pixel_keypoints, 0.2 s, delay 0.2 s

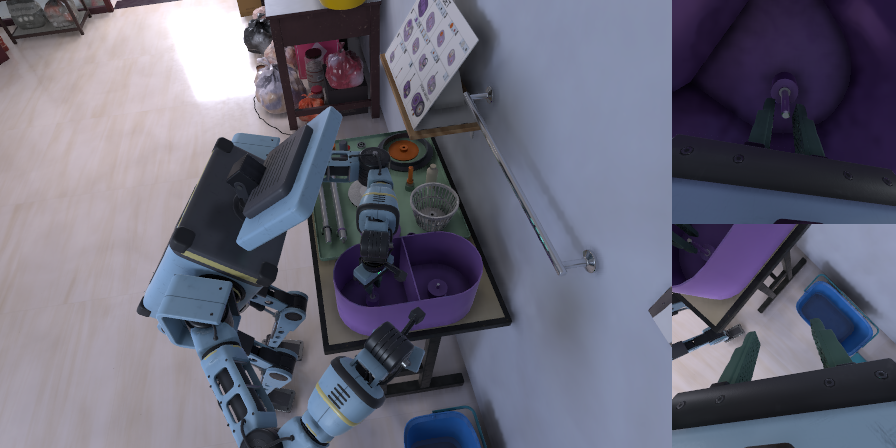R 147 295 1029, 23 32 92, 89 31 -33, 60. L 108 182 1318, 4 62 78, -75 53 -39, 22. Base. Camera 1959, -7 -63 -77

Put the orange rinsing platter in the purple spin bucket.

R557686500 L532516465524567459541547468 B500500500
